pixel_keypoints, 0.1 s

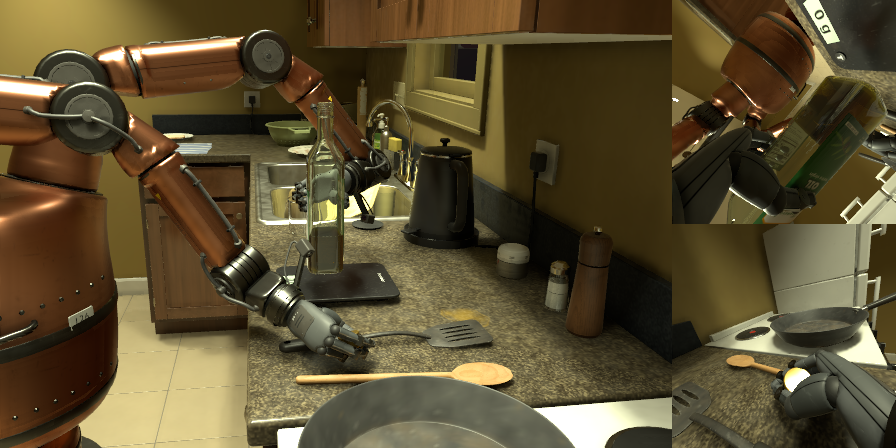R 43 175 820, 84 44 33, 23 27 -94, 0, tips 14 42 99, 20 46 103, 5 41 101, -8 37 46. L -20 -34 969, 10 32 -94, 100 -4 9, 55, tips 14 -5 104, 18 -72 105, 4 -72 106, -10 -72 102. Camera 434, 1 -96 -29

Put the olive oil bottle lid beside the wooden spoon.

R458640504527682504530691504t501521487i496482491m500496498r500500501 L483441500505467499470469500t500455487i500526496m501514497r500506500
